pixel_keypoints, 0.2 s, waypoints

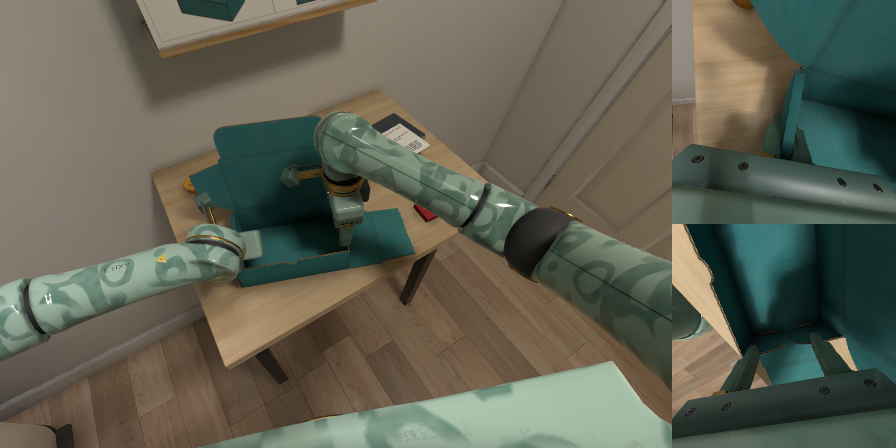R 9 -1 632, -1 55 84, -21 -82 54, 70. L -198 43 668, -11 0 99, 98 -16 11, 9. Base. Head -10 55. Camera 596, 0 -57 -82

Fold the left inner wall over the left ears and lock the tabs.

R505443515509531515499474512 L389535498407524497396526498 B500500500 E500500
